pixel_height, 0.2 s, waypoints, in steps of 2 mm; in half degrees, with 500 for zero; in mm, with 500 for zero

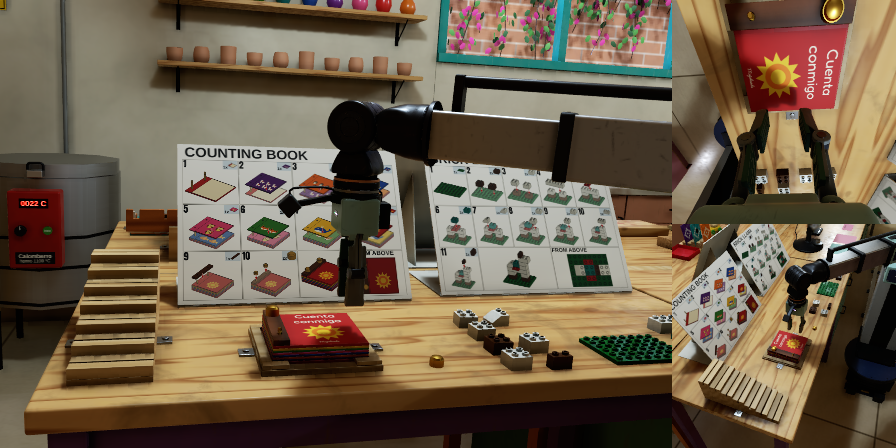R 32 249 878, 0 100 0, -21 0 98, 36. Camera 1202, 1 17 98, 100 -5 0

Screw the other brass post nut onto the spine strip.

R384294476500477500500
